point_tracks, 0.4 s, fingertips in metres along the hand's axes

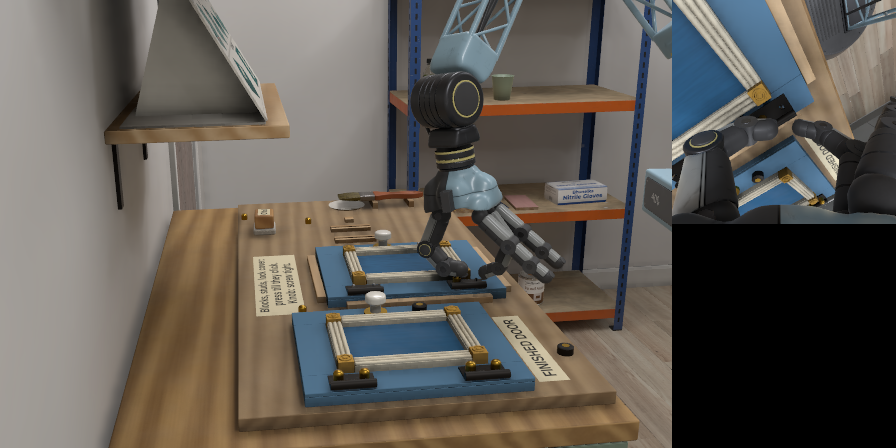R 214 82 1247, 18 96 20, 86 -5 -50, 16, tips 0 -19 154, 30 125 157, 0 20 160, -30 122 159. Base. Camera 507, -1 -95 -30
0: (461.0, 201.3, 1.223)
1: (461.2, 275.8, 1.257)
2: (483.2, 275.3, 1.238)
3 thumb: (0.000, -0.019, 0.154)
4 index: (0.030, 0.125, 0.157)
5 middle: (0.000, 0.020, 0.160)
6 ring: (-0.030, 0.122, 0.159)
base: (0.000, 0.000, 0.000)

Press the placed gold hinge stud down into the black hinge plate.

0: (461.5, 212.1, 1.227)
1: (461.1, 286.3, 1.262)
2: (486.6, 285.5, 1.241)
3 thumb: (0.000, -0.026, 0.161)
4 index: (0.030, 0.124, 0.157)
6 ring: (-0.030, 0.126, 0.156)
